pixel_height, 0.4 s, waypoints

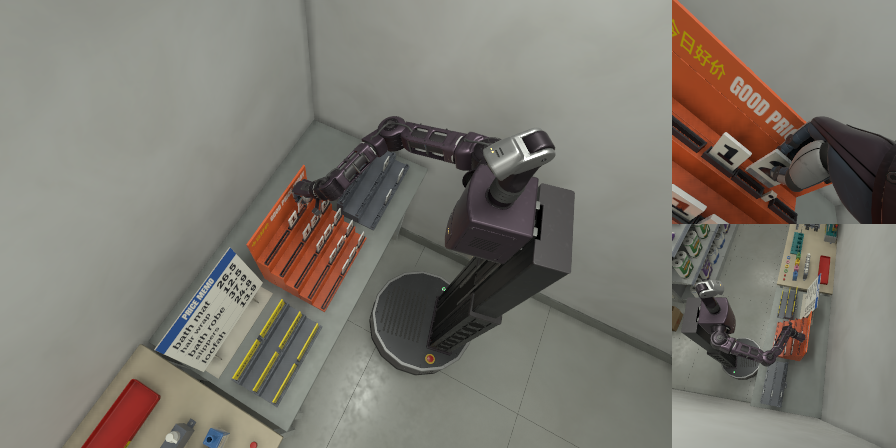R -134 1176 679, -13 99 7, -86 -15 48, 1, tips 12 30 104, 21 43 105, 5 44 106, -8 36 47, -18 35 43. Base. Camera 1483, -1 90 45, 100 1 0

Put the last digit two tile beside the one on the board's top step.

R299201293500500501499t501509497i498496499m500496498r500500500l500500500
